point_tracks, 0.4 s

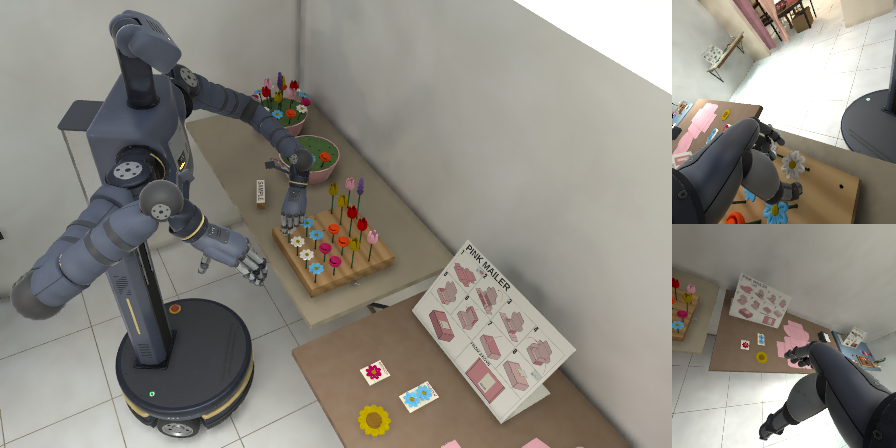R -210 94 1060, -7 71 70, 100 5 5, 96, tips 15 -12 123, 21 106 124, 4 106 125, -13 107 122, -28 104 102. L -156 3 1739, -7 71 70, 18 -69 71, 41, tips 15 -9 124, 15 -85 126, 7 -44 74, -10 -40 66, -21 -39 59. Base. Camera 1321, 7 -71 -70
0: (226.2, 227.6, 0.975)
1: (201.7, 268.1, 1.057)
2: (259.8, 270.9, 1.062)
3: (0.015, -0.012, 0.123)
4: (0.021, 0.106, 0.124)
5: (0.004, 0.106, 0.125)
6: (-0.013, 0.107, 0.122)
7: (-0.028, 0.104, 0.102)
10: (288.1, 197.0, 1.654)
11: (290.1, 217.7, 1.760)
12: (285.6, 230.3, 1.718)
13: (0.015, -0.009, 0.124)
14: (0.015, -0.085, 0.126)
15: (0.007, -0.044, 0.074)
16: (-0.010, -0.040, 0.066)
17: (-0.021, -0.039, 0.059)
base: (0.000, 0.000, 0.000)

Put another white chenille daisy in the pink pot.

0: (226.3, 227.7, 0.975)
1: (201.8, 268.3, 1.057)
2: (259.8, 271.0, 1.062)
10: (288.0, 199.1, 1.662)
11: (289.8, 220.3, 1.766)
12: (285.8, 231.6, 1.728)
13: (0.015, -0.014, 0.124)
14: (0.015, -0.081, 0.126)
